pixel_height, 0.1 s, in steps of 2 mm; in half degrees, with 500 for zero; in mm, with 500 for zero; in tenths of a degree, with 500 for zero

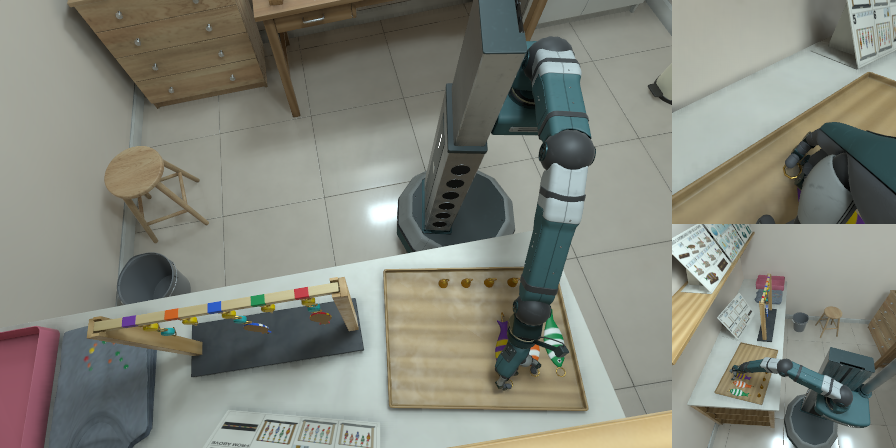R 376 1104 18, 49 78 -39, -83 28 -48, 39, tips 15 9 115, 16 84 116, 6 43 74. Base. Camera 1908, -9 91 40, 99 10 0

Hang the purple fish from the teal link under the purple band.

R527382402499497500501t500500500i500500500m500500500 B500500500
